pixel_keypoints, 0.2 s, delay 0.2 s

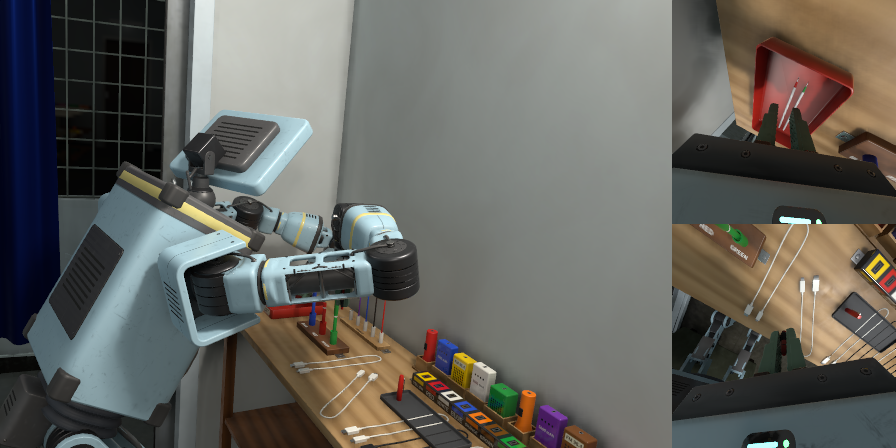R 17 187 1435, -9 97 21, 96 14 -26, 9. L -103 229 1895, -55 80 23, 44 51 -74, 18. Base. Camera 678, 9 -97 -21

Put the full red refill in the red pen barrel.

R510542500502612499509614501 L490524476481579476473568480 B500500500
